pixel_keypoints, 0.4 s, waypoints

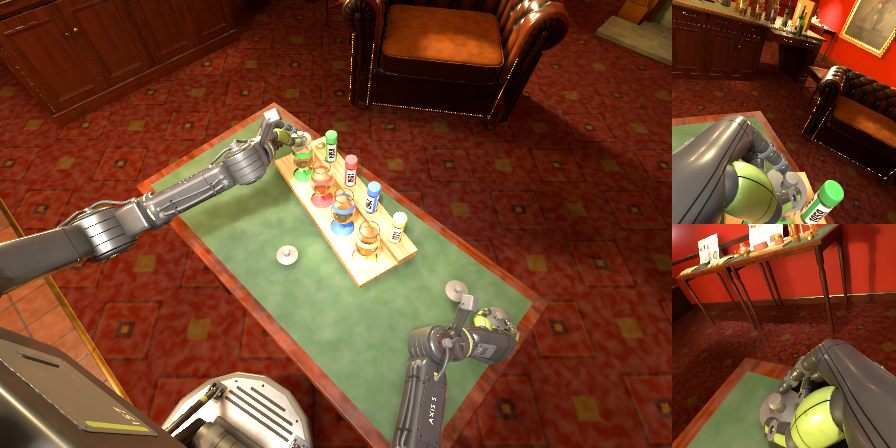R 350 205 765, 45 -26 86, 83 47 -30, 15, tips 15 25 124, 15 68 125, 6 43 74, -10 40 66, -22 39 60. L -90 -215 855, 68 -8 73, 54 73 -42, 4, tips 15 -33 124, 16 -58 126, 7 -45 63, -10 -43 56, -22 -42 51. Base. Camera 1578, 1 -53 -85

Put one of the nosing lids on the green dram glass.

R657687499654635498665645502t500505500i500495500m500500500r500500500l500500500 L420357500463369501461363498t500501500i500499500m500500501r500500500l500500500 B500499500
